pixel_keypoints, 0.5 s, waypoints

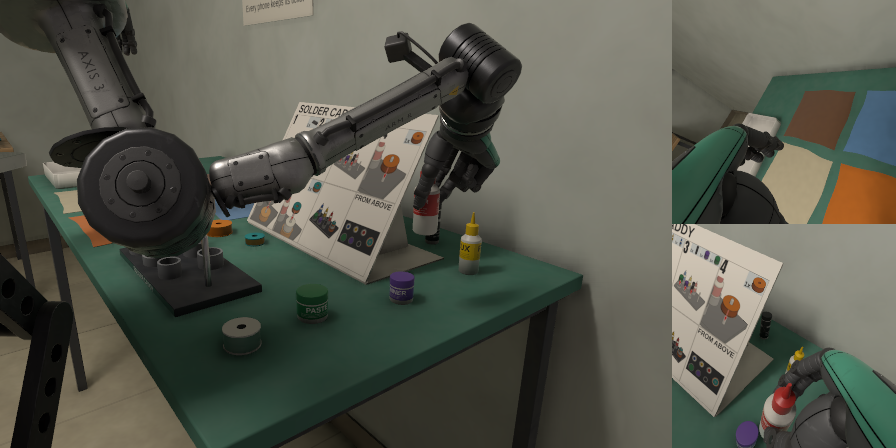R 127 -38 655, -33 79 52, 60 -25 76, 27, tips 15 25 124, 23 67 125, 7 67 125, -10 43 56, -22 41 51. L -459 -373 1014, 0 95 31, -3 31 -95, 96, tips 15 12 123, 21 -106 124, 4 -106 125, -13 -107 122, -28 -104 102. Base. Camera 334, 0 -95 -30

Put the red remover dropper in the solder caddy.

R516342592480461550481453540t501514496i499493498m500492497r500500500l501500500 L276146500271235500296238500 B500500500
